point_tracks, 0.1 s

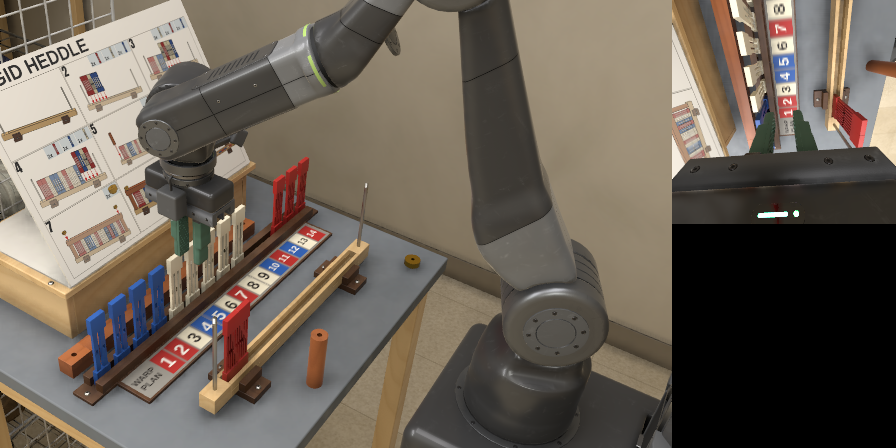R -196 35 1022, -9 81 57, 86 35 -37, 22. Base. Camera 801, 9 -81 -58
0: (187.9, 173.4, 0.953)
1: (178.3, 243.0, 1.030)
2: (202.5, 254.4, 1.014)
base: (0.000, 0.000, 0.000)

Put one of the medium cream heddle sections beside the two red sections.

0: (172.6, 167.7, 0.977)
1: (164.0, 235.8, 1.054)
2: (187.4, 246.9, 1.039)
